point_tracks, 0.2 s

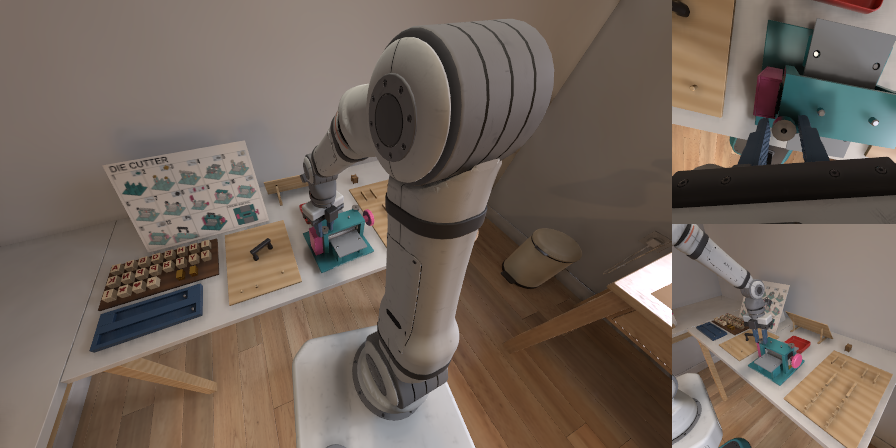R -35 17 687, 0 66 75, 75 -49 44, 31. Base. Camera 657, 0 -66 -75
0: (322.1, 199.4, 0.597)
1: (317.1, 232.7, 0.676)
2: (330.0, 224.4, 0.698)
base: (0.000, 0.000, 0.000)

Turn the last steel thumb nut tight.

0: (322.0, 199.4, 0.597)
1: (316.8, 233.0, 0.675)
2: (330.2, 224.0, 0.699)
